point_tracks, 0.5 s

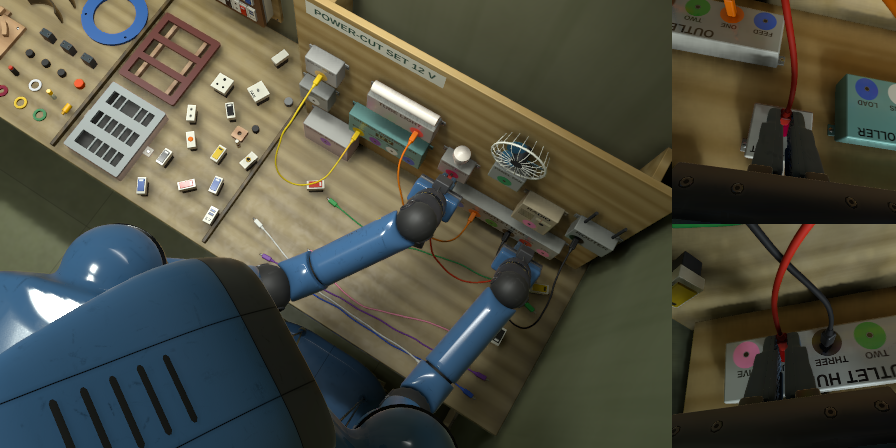R 425 62 1473, 36 -31 88, -84 -52 16, 10. L 236 -89 1374, 39 -38 84, -84 -52 15, 10. Base. Camera 1530, -1 -27 -96
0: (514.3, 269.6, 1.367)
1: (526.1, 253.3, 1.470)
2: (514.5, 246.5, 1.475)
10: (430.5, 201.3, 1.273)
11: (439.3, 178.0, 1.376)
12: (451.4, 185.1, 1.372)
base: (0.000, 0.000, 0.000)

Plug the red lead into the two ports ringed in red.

0: (519.1, 262.6, 1.363)
1: (528.5, 246.0, 1.467)
2: (520.7, 241.4, 1.470)
10: (434.9, 193.7, 1.269)
11: (444.9, 172.4, 1.371)
12: (453.1, 177.1, 1.368)
base: (-0.001, 0.000, -0.001)
